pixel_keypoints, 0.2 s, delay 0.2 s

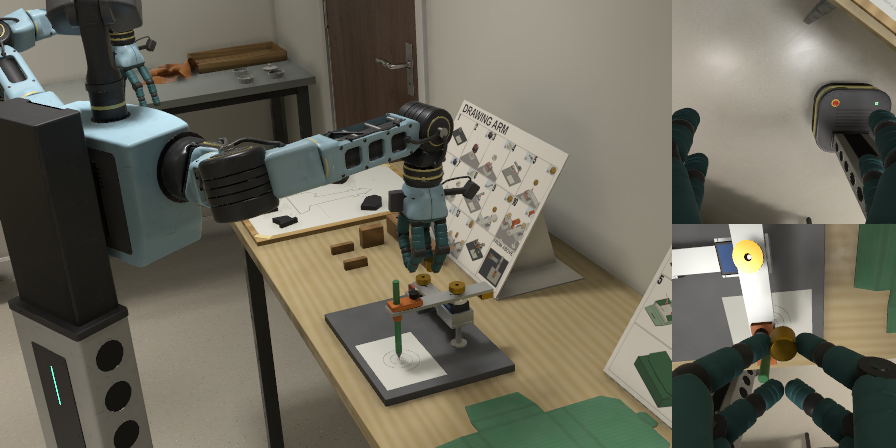R 135 59 1400, 2 93 38, 25 36 -90, 14, tips 18 -15 131, 19 15 131, -19 8 128, -19 -8 128. L -483 -296 2102, 8 91 40, 76 21 -61, 112, tips 19 66 131, 19 -66 131, -19 -66 131, -19 66 131. Base. Camera 830, -8 -91 -40

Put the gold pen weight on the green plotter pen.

R548437500544539497547547506t500506498i500491496m500501500r500500500 L288238500315318500280308500 B500500500
